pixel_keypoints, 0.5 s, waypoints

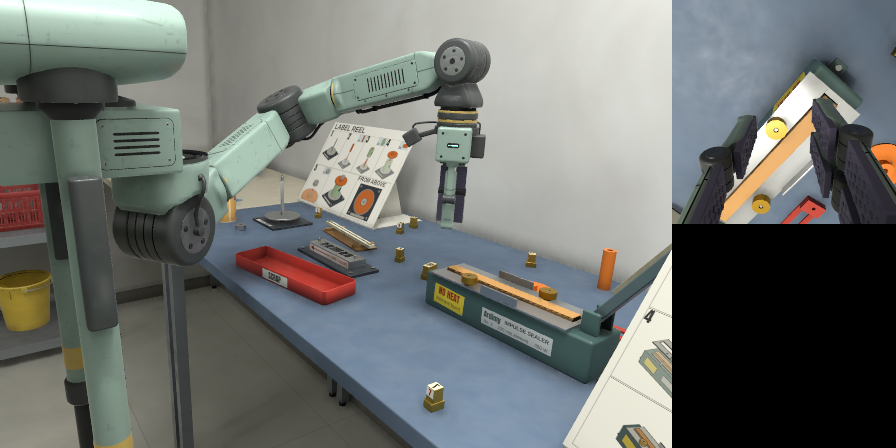R 190 -16 863, -3 96 27, 29 -25 92, 40. Base. Camera 1246, 2 -96 -27

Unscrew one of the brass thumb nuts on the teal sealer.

R621381493613494496616482490 B500500500
